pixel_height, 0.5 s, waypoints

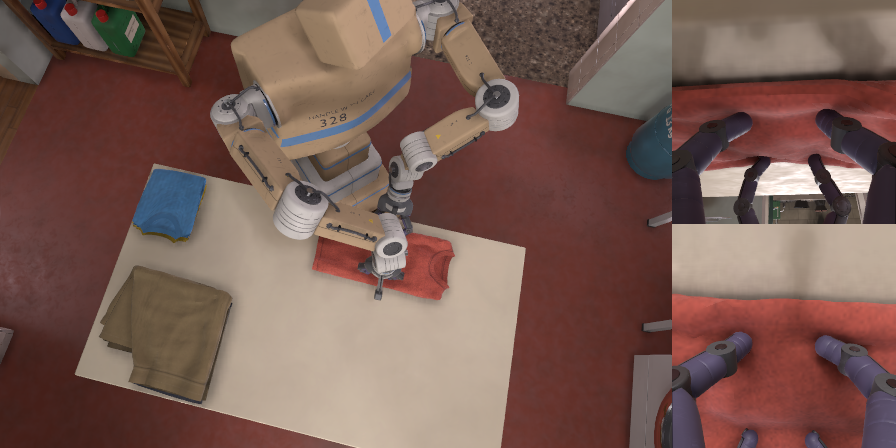R 124 1241 212, 1 100 0, -97 1 23, 46, tips 0 -32 146, 0 31 147. L 148 1240 320, -13 85 -51, 97 0 -24, 46, tips 0 32 146, 0 -31 146. Base. Camera 1263, 0 96 27, 100 0 0

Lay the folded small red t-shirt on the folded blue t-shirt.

R378273016500500500501t500500500i500500500 L385236019500500500501t500500500i500500500 B500500500
